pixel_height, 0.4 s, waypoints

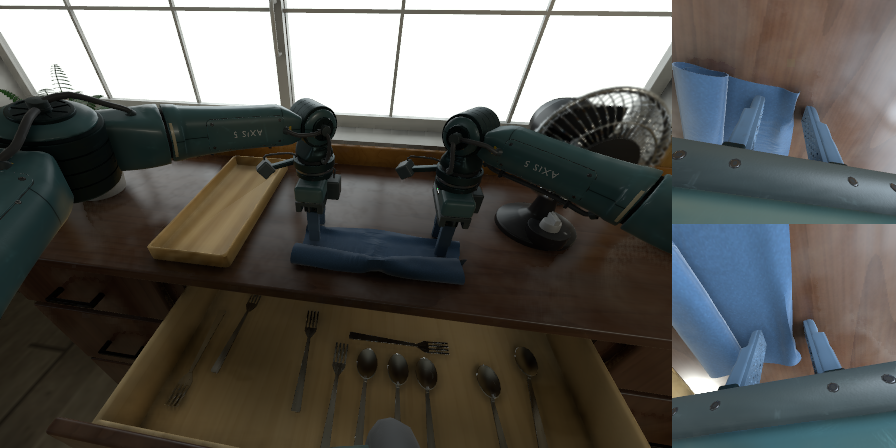R 195 371 414, 0 100 -1, 17 1 99, 42. L -37 371 455, 0 100 0, 15 0 99, 42. Base. Camera 540, 0 63 78, 100 0 0

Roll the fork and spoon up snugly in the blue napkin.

R438243164500500500483 L316229164500500500483 B500500500
